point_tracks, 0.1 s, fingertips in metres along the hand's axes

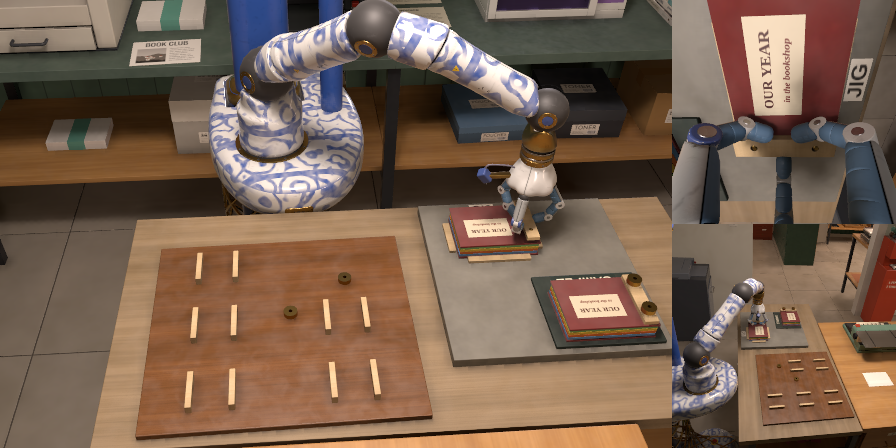R 360 -4 1424, -1 76 65, 46 -58 68, 28, tips 0 -22 131, 17 7 131, -22 13 132. Base. Camera 995, 0 -75 -66
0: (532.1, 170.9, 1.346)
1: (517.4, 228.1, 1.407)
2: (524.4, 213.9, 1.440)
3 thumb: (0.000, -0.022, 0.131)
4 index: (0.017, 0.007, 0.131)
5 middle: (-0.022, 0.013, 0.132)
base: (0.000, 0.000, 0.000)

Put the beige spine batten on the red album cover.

0: (531.8, 172.6, 1.348)
1: (518.3, 227.3, 1.415)
2: (523.2, 217.6, 1.437)
3 thumb: (0.000, -0.020, 0.130)
4 index: (0.014, 0.008, 0.129)
5 middle: (-0.017, 0.009, 0.130)
